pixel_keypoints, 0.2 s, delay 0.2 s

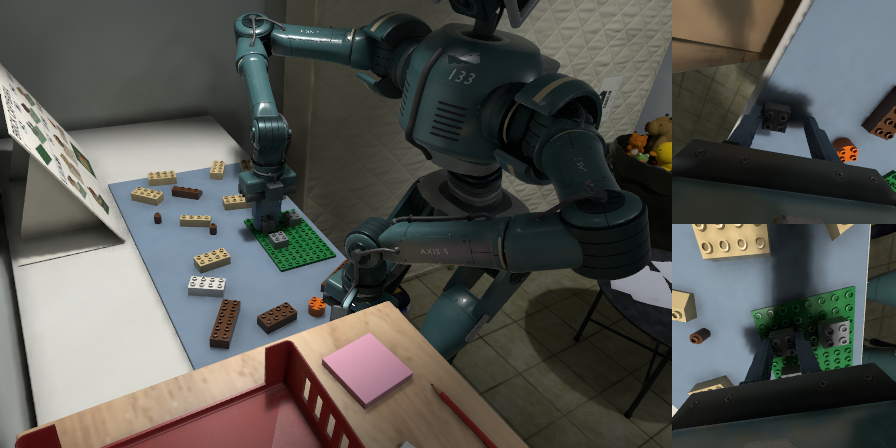R -152 -5 1114, -11 82 56, 86 -21 47, 30. L 27 200 853, -11 83 55, -78 -42 47, 59. Base. Camera 659, 11 -83 -55

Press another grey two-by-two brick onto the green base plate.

R431423500417499498442490502 L525596500506668489524686511 B500500500
